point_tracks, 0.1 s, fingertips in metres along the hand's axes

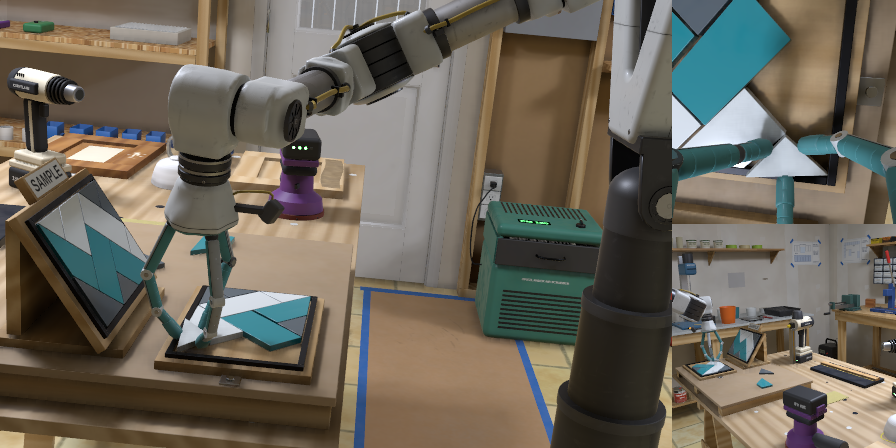R -174 131 1143, -11 91 40, -51 29 -81, 26, tips 0 -17 199, 18 10 199, -17 11 199. Base. Camera 534, 9 -96 -28
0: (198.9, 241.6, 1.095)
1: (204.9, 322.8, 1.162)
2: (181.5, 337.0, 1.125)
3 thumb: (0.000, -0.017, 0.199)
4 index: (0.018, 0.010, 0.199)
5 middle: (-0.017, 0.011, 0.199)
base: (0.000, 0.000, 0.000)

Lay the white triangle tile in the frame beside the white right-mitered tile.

0: (198.9, 241.5, 1.095)
1: (201.2, 324.9, 1.156)
2: (185.5, 334.5, 1.131)
3 thumb: (0.000, -0.015, 0.198)
4 index: (0.013, 0.008, 0.198)
5 middle: (-0.013, 0.008, 0.198)
